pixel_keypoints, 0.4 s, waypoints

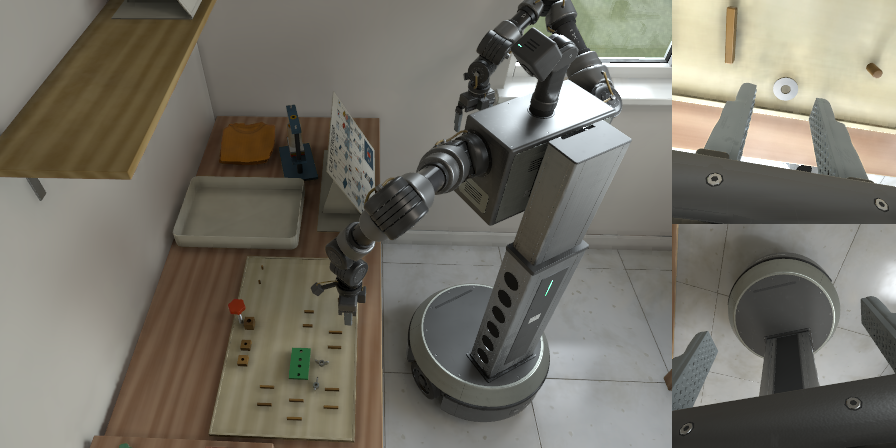R 465 -348 1772, 2 68 73, 89 -35 30, 110. L 36 249 1436, 2 68 73, 10 -73 68, 42. Base. Camera 2063, -2 -68 -73

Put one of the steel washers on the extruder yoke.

R640303500 L512599510513624507511648511 B500500500
